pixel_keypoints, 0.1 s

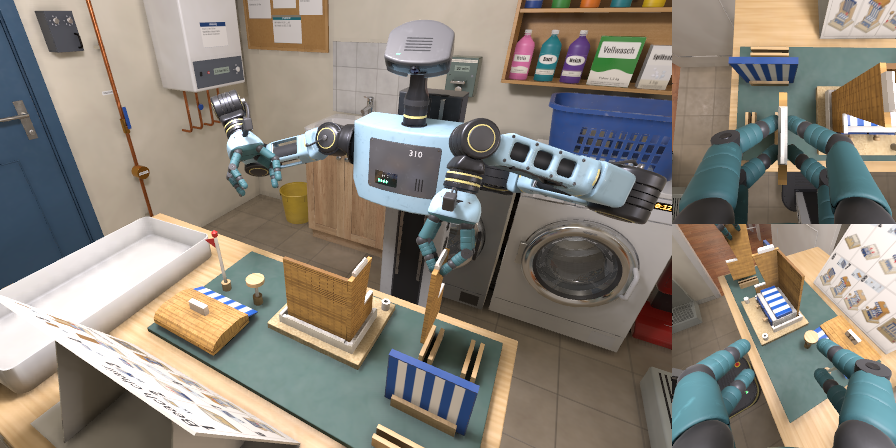R -182 -96 855, 40 89 -20, -84 27 -46, 68, tips 19 -42 131, 19 42 131, -19 42 131, -19 -42 131. L 184 73 635, -22 97 13, -87 -25 43, 1, tips 18 8 130, 19 -10 130, -19 -10 131, -19 8 131. Base. Camera 600, 0 -87 -50

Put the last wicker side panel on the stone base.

R406374500441432502403445498t500500500i500500500r500500500 L594414495576510524585514528t500482490i500530480m500532479r500468479 B500500500
